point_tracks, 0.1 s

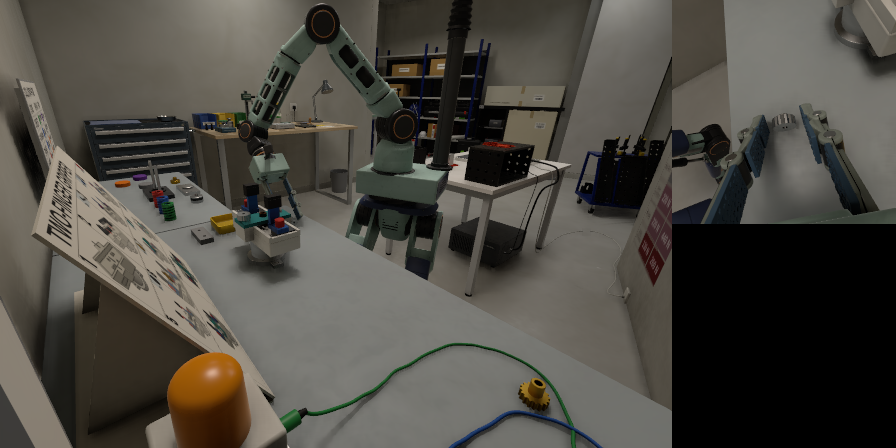R -131 -30 886, 42 87 -24, -79 23 -57, 40. Base. Camera 349, 1 -92 -38
0: (272.4, 176.8, 0.914)
1: (297.6, 210.3, 0.903)
2: (279.0, 214.8, 0.869)
base: (0.000, 0.000, 0.000)

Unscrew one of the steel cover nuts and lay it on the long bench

0: (272.4, 177.9, 0.917)
1: (297.5, 211.4, 0.906)
2: (278.9, 215.8, 0.872)
